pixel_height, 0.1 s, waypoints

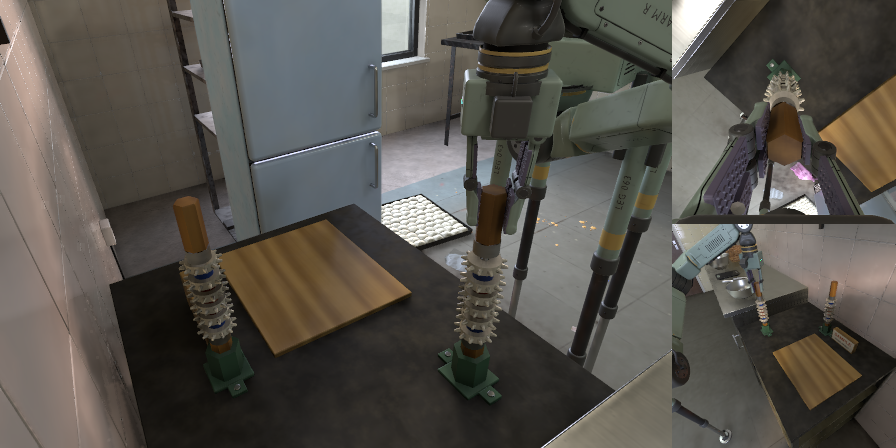R 161 250 436, 0 100 0, -97 0 22, 26. Base. Camera 525, -3 51 86, 100 5 0

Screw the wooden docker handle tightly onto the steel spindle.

R491210273500493500492 B501499500
